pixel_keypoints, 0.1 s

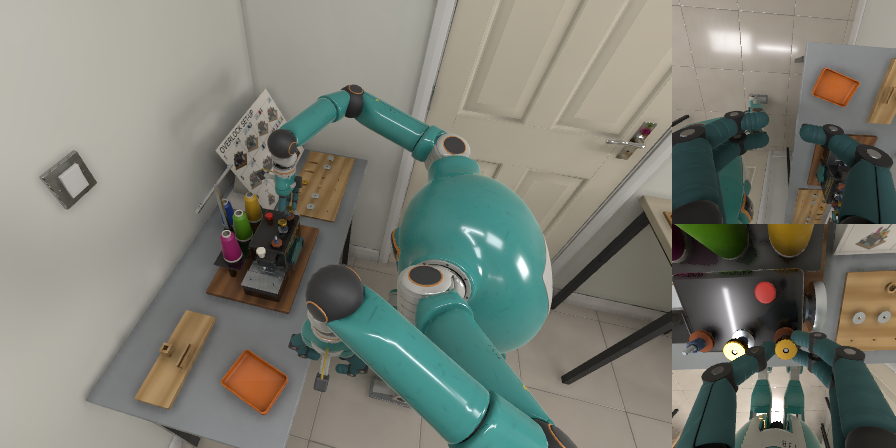R -143 -44 1013, -4 66 75, 22 -73 65, 15, tips 0 -17 145, 12 16 146, -12 16 146. L -13 241 594, -5 66 75, -97 -20 11, 30, tips 0 24 129, 12 -23 131, -12 -23 131. Base. Camera 918, 4 -66 -75

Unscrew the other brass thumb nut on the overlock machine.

R449431500452480505452472495t500518492i500487495m500485494 L494659500479698499504706500t500500500i500500500m500500500 B500500500
